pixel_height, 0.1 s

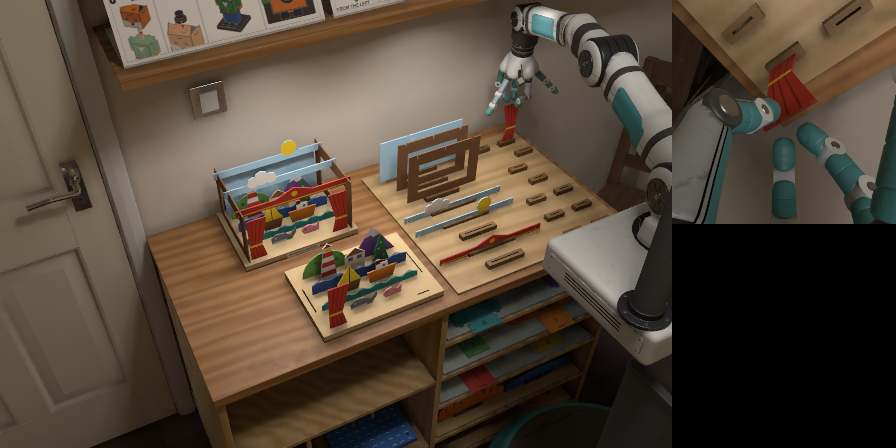R 471 1052 1726, -1 100 5, -43 -5 90, 20, tips 0 -18 147, 111 -36 131, 11 14 147, -11 15 146, -113 -36 129. Base. Camera 1213, -2 66 75, 100 3 0

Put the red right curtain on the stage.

R512104141499499500492t500505500i501500500m496496500r503496500l500500500 B500500500
